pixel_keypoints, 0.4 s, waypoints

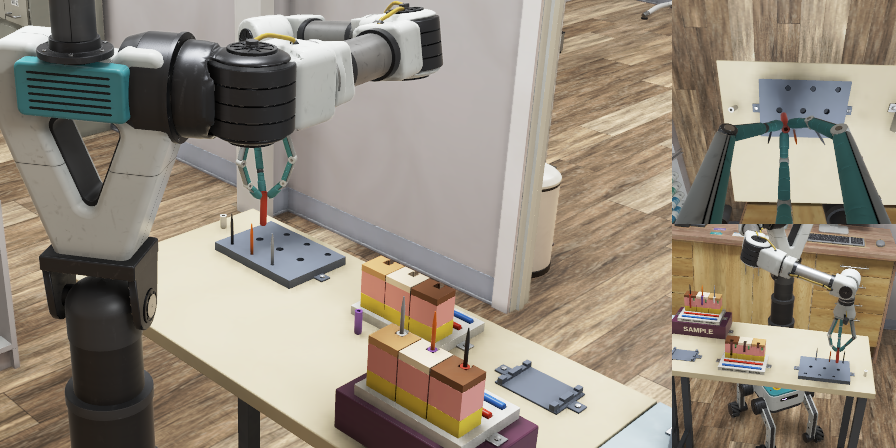R -136 -62 1961, -3 90 43, 28 42 -86, 10, tips 0 -8 199, 11 7 199, -11 6 199. Base. Camera 902, 3 -90 -42

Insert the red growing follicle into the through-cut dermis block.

R480337436477430435481437439t500503499i496497498m503498499 B500500500
